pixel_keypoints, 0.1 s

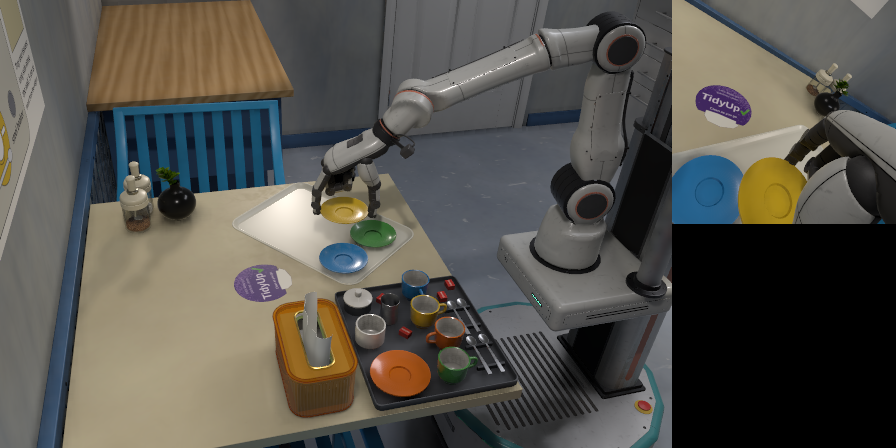R 19 -35 1468, -4 83 56, -100 -5 1, 71, tips 22 4 177, 22 129 178, 9 64 89, -15 60 80, -31 59 73. Base. Camera 1655, 3 -82 -57

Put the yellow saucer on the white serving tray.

R504397534518464534486463531t502536498i502465498m500500500r500500500l501500501 B500500500
